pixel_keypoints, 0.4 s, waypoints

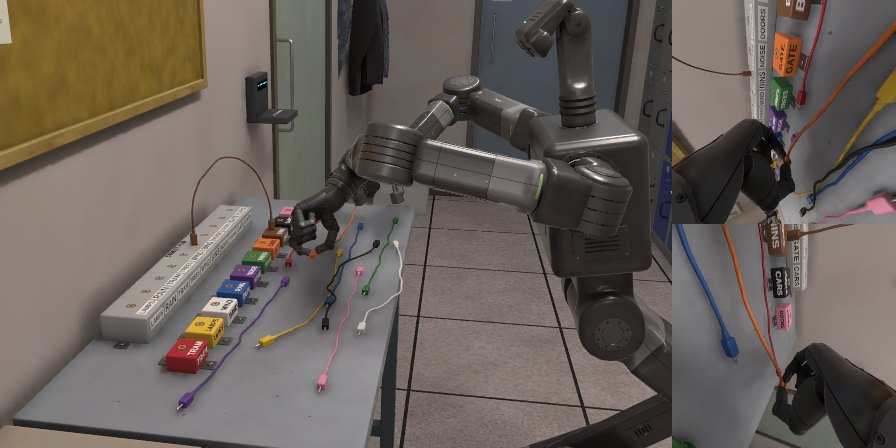R 51 -69 1752, 0 41 91, -100 -1 1, 2, tips 18 34 107, 18 56 109, 7 45 63, -10 42 56, -22 41 51. L -47 60 1372, 1 87 -49, 98 -10 -15, 2, tips 17 -34 107, 18 -56 109, 7 -45 63, -10 -43 56, -22 -41 51. Base. Camera 1376, 1 -95 -32

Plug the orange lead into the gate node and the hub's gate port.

R506365492507425477501424478t502521487i505479484m500500500r500500500l501500500 L468442480472531511464530507t503480488i505522484m500501500r500500500l501501501 B500500500
